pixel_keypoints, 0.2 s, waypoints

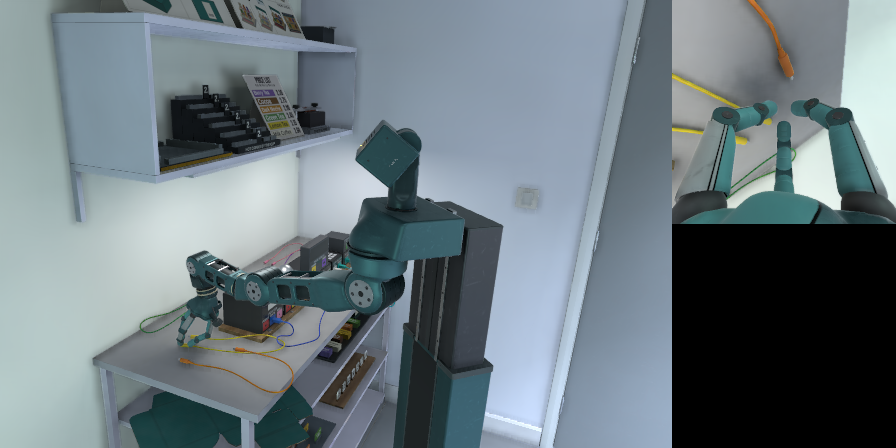R -453 348 1462, -50 86 8, -84 -46 -29, 20, tips 0 -18 152, 16 9 152, -16 9 152. Base. Camera 1671, 4 -95 -30

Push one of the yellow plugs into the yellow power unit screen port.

R371620505357675503342663506t500500500i500500500m500500500
